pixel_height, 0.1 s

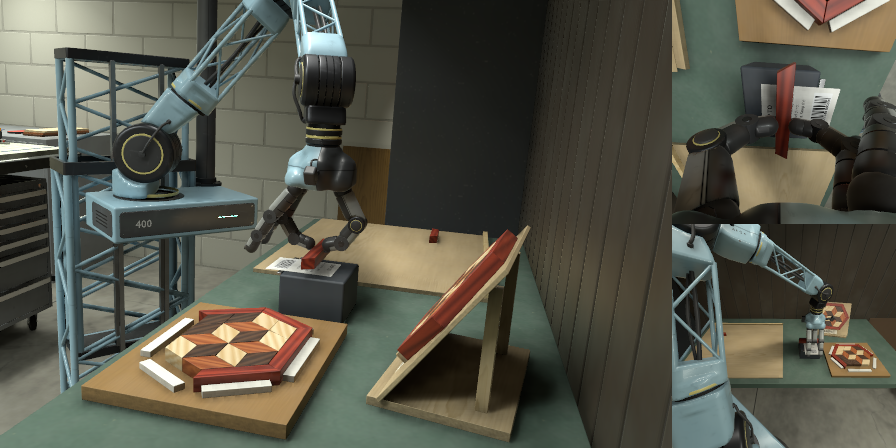R -16 251 952, 0 100 1, -98 0 22, 12, tips 0 -19 158, 30 109 169, 0 16 160, -30 108 169. Base. Camera 361, 1 21 98, 100 -6 0

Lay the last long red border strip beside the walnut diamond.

R290254109499501501488t500501499i500500500m500497498r500500500 B500500500
